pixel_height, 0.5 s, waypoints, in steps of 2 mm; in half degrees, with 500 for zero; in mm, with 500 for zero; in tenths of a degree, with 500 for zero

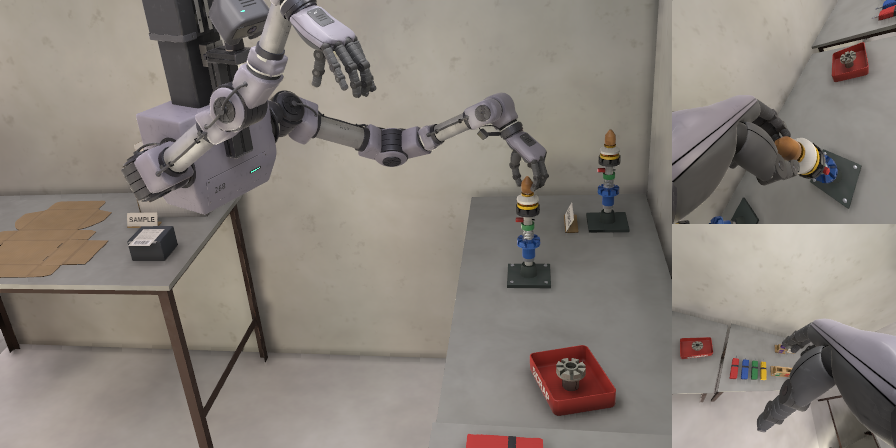R -38 371 1303, 0 100 0, 76 0 -65, 96, tips 15 -12 123, 26 105 124, 5 106 125, -16 106 122, -40 102 103. L 411 878 1892, -1 100 1, -66 -1 75, 33, tips 16 -22 124, 23 -71 125, 5 -69 125, -12 -43 56, -28 -40 52. Base. Camera 1912, -6 44 90, 99 13 0

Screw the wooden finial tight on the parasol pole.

R340083771500500500500 L527183517499378499501t499500500i500500501m500498500r500502509l500502507
